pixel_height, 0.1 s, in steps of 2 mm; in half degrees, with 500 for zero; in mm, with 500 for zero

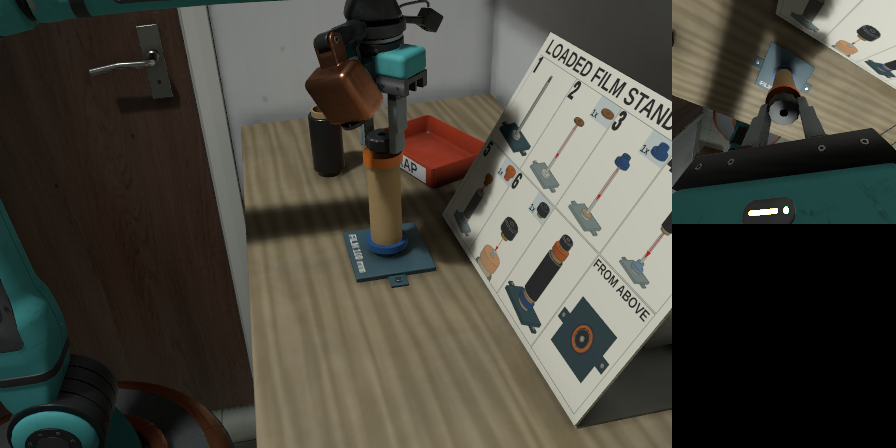R 31 352 768, 0 100 0, 76 0 -65, 38. Camera 1391, -4 53 85, 100 8 0

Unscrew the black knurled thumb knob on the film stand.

R381138520500428500484
